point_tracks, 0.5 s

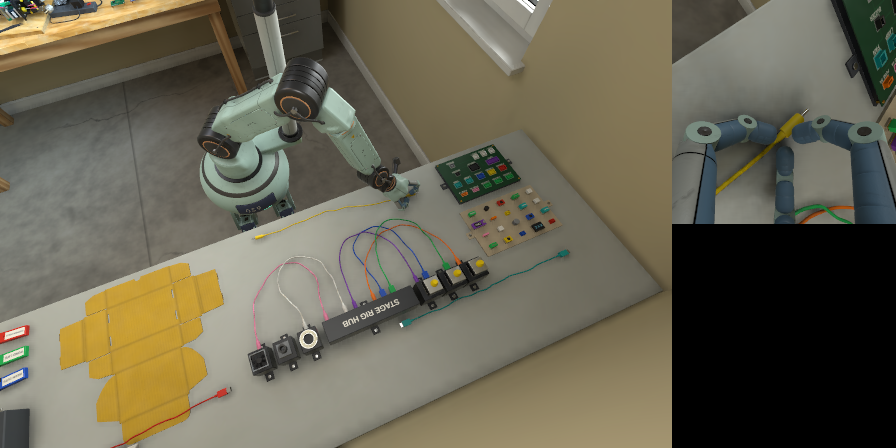R 260 -102 1164, 59 19 78, 62 51 -60, 18, tips 0 -16 132, 15 9 133, -14 9 133. Base. Camera 1019, -4 -44 -90
0: (391.9, 185.1, 1.071)
1: (403.3, 192.2, 1.176)
2: (411.1, 197.0, 1.153)
3: (0.000, -0.016, 0.132)
4: (0.015, 0.009, 0.133)
5: (-0.014, 0.009, 0.133)
base: (0.000, 0.000, 0.000)

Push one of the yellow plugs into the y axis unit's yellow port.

0: (391.8, 185.7, 1.075)
1: (404.7, 193.7, 1.176)
2: (409.4, 196.6, 1.162)
3: (0.000, -0.008, 0.133)
4: (0.011, 0.007, 0.133)
5: (-0.006, 0.004, 0.133)
